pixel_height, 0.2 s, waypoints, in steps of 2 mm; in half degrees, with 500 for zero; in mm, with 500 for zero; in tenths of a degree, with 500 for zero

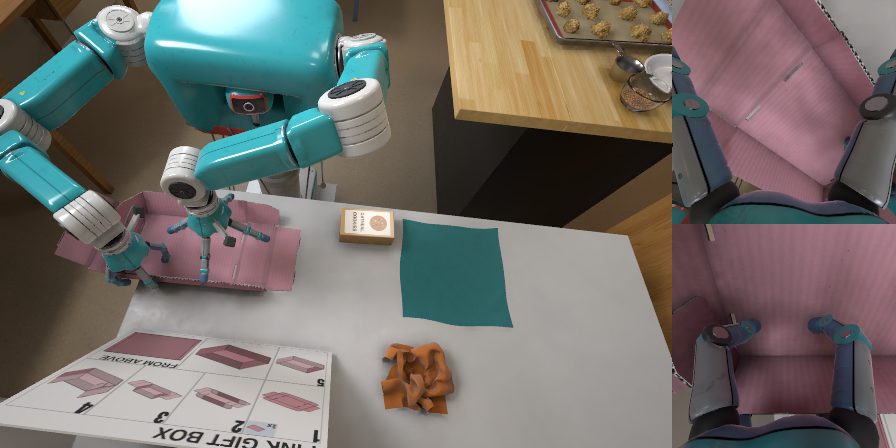R -394 711 246, 0 100 -9, 65 -7 -76, 70, tips 0 -41 123, 42 0 123, 0 42 123, -42 0 123. L -222 658 302, 1 100 -9, -8 -9 -99, 126, tips 0 105 99, 104 0 100, 0 -104 100, -104 0 100. Base. Camera 1488, 4 88 47, 100 -5 0

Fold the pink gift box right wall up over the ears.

R147271382498500501499t500501500i510500502m500499500r500500500 L219235420493500501500t500500500i501500498m500499498r499500498 B500500500
